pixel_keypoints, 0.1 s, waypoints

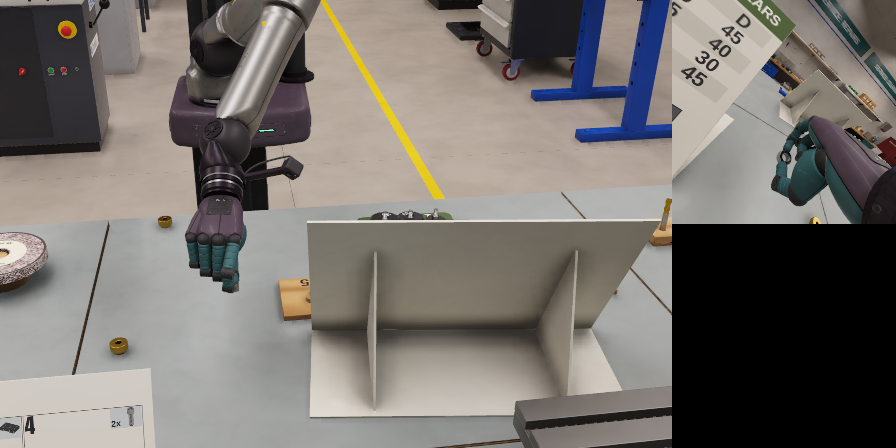R -146 96 1097, 1 99 10, 2 10 -99, 8, tips 18 30 106, 18 62 108, 6 45 63, -10 43 56, -22 42 51. Base. Camera 699, 0 -88 -47

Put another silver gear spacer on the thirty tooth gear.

R419456529422579527422582535t500503498i501493497m500500500r500500500l501499501 B500500500
